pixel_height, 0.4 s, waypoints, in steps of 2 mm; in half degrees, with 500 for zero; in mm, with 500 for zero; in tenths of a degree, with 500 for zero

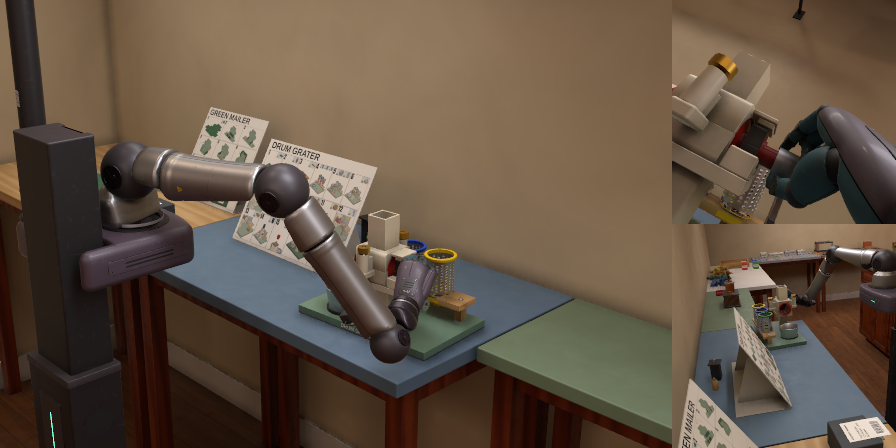R 170 719 1777, 33 29 90, 13 -96 26, 18, tips 15 24 124, 15 68 126, 6 46 62, -10 43 56, -22 42 50. Base. Camera 1759, 0 32 95, 100 0 0

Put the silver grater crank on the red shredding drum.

R416273520500500500485t502521495i503479493m500500500r500499500l501499501 B500500500
